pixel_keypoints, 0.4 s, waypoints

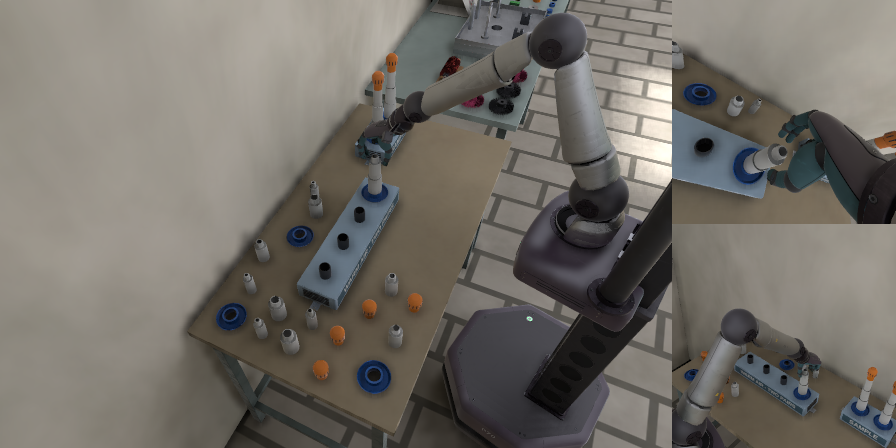R 113 -192 1359, 4 65 76, -81 -42 40, 52, tips 16 12 124, 24 80 126, 7 79 125, -10 41 59, -22 41 54. Base. Camera 1884, -6 -64 -77

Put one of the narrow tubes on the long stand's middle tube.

R519331487528389490510378487t499501500i500500500m499500500r500499506l500499504
